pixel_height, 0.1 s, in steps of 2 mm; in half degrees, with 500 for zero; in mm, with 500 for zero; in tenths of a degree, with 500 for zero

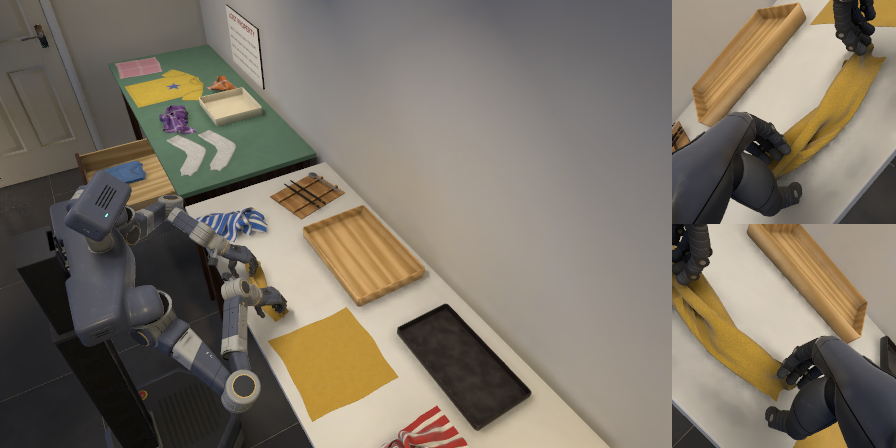R -226 1305 1034, 0 100 0, 71 0 70, 36, tips 15 21 124, 21 72 125, 4 72 125, -13 73 122, -28 75 109. L -335 1306 1203, 0 100 0, -98 0 -21, 35, tips 15 -22 124, 21 -72 126, 4 -72 125, -12 -73 122, -28 -75 109. Base. Camera 2159, 0 66 75, 100 0 0

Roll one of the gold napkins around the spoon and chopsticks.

R267311423500498500499t500499500i500500500m500500500r500499500l500500500 L243276423500503500501t500500500i500500500m500501500r500500500l500500500 B500500500
